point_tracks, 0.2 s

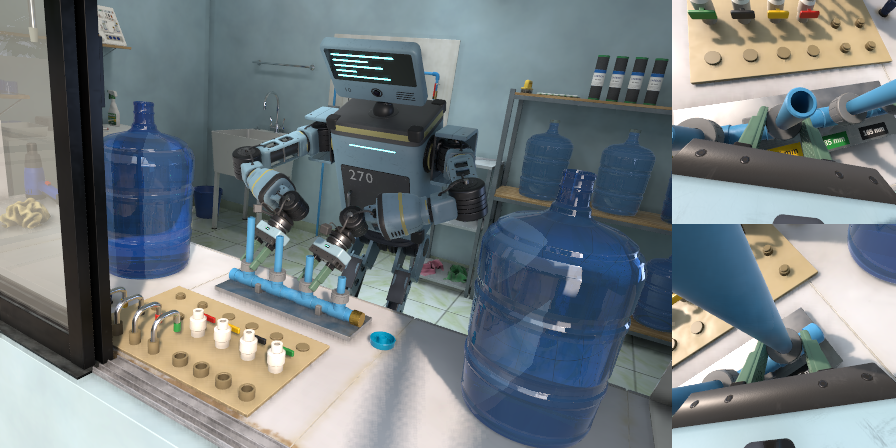R -247 109 1352, -60 78 -19, -61 -29 74, 45. L -75 156 1262, -60 78 -19, -61 -29 74, 44. Base. Camera 608, 10 -95 -29
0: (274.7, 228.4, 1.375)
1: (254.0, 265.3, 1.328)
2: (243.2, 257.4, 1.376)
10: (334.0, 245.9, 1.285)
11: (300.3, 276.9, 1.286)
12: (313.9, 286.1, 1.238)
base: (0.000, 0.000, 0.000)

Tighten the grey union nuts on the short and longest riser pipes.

0: (277.1, 229.7, 1.365)
1: (251.8, 264.5, 1.329)
2: (245.7, 257.5, 1.375)
10: (337.2, 247.4, 1.274)
11: (303.2, 277.0, 1.284)
12: (311.9, 285.4, 1.239)
